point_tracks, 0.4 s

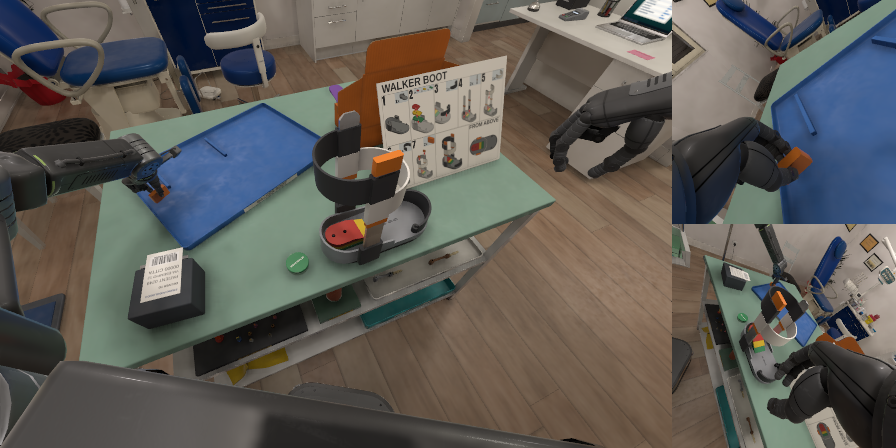R 315 -76 345, 9 62 78, -80 -42 43, 23, tips 12 21 104, 20 57 105, 5 57 105, -8 34 56, -18 32 50. L -493 -89 738, 0 58 81, 86 41 -30, 9, tips 13 -29 105, 20 -51 105, 5 -50 106, -8 -35 48, -18 -34 44. Base. Head 8 54. Camera 604, 0 -59 -81
0: (657.5, 63.5, 0.252)
1: (598.9, 169.7, 0.336)
2: (559.4, 158.9, 0.355)
3: (0.012, 0.021, 0.104)
4: (0.020, 0.057, 0.105)
5: (0.005, 0.057, 0.105)
6: (-0.008, 0.034, 0.056)
7: (-0.018, 0.032, 0.050)
10: (129.1, 156.7, 0.641)
11: (159.9, 192.8, 0.734)
12: (153.0, 188.9, 0.742)
13: (0.013, -0.029, 0.105)
14: (0.020, -0.051, 0.105)
15: (0.005, -0.050, 0.106)
16: (-0.008, -0.035, 0.048)
17: (-0.018, -0.034, 0.044)
base: (0.000, 0.000, 0.000)
head: (0.138, 0.943)

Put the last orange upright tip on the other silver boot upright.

0: (657.6, 63.5, 0.252)
1: (599.0, 169.7, 0.336)
2: (559.6, 158.9, 0.355)
7: (-0.018, 0.033, 0.049)
10: (154.2, 120.0, 0.589)
11: (182.3, 163.5, 0.683)
12: (177.7, 160.3, 0.690)
13: (0.015, -0.051, 0.096)
14: (0.018, -0.041, 0.101)
15: (0.005, -0.038, 0.100)
